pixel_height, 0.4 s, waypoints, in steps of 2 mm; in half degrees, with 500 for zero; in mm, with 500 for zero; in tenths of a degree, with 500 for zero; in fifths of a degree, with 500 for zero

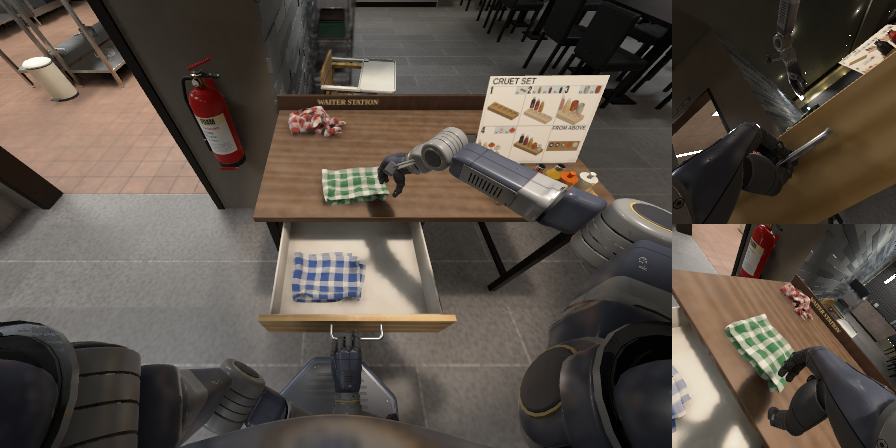R 159 519 506, 0 100 0, -41 0 91, 46, tips 15 17 124, 24 77 125, 6 77 125, -10 40 66, -21 39 60. L 41 731 140, 0 54 84, 0 84 -54, 0, tips 18 -44 121, 28 -51 126, 5 -41 120, -10 -43 56, -22 -42 51. Base. Head 0 54. Camera 1451, 0 81 58, 100 0 0

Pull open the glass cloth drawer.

R389185467500501500501t500500500i500500500m500500500r500500499l501500500 L350335360500501500504t498509500i498490500m499489502r500501501l501501501 B500500500
